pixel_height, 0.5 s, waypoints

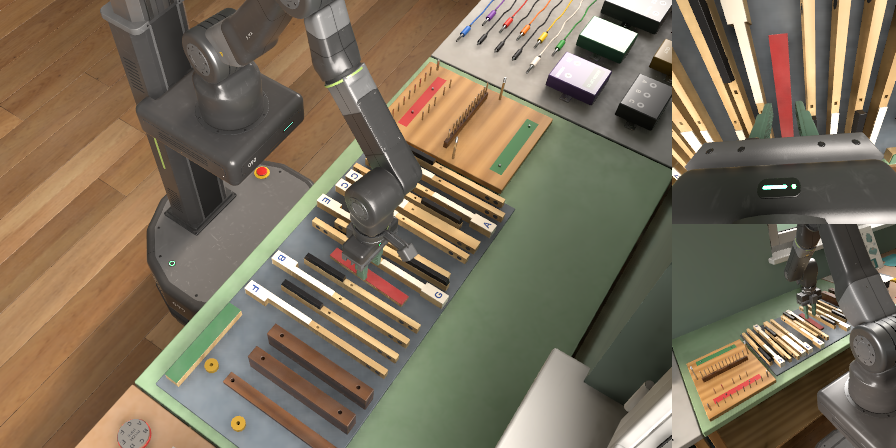R 54 1205 715, 0 100 0, -63 0 -78, 32. Base. Camera 1258, -1 83 56, 100 1 0

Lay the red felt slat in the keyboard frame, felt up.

R367273024 B500500500
